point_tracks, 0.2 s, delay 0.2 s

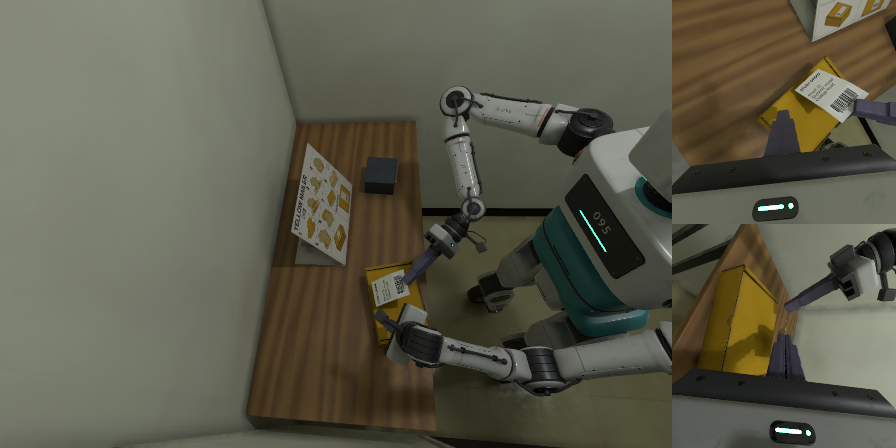R 202 156 933, -65 75 12, -55 -36 -75, 0. L 145 274 907, -11 14 98, 42 -89 18, 0. Base. Camera 1061, -11 -49 -86
0: (436.5, 247.0, 0.918)
1: (408.3, 279.5, 0.940)
2: (405.5, 277.8, 0.925)
10: (401.7, 331.1, 0.789)
11: (389.7, 320.0, 0.909)
12: (386.8, 326.9, 0.905)
base: (0.000, 0.000, 0.000)

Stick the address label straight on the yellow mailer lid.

0: (437.2, 251.4, 0.946)
1: (409.9, 282.9, 0.968)
2: (407.2, 281.3, 0.953)
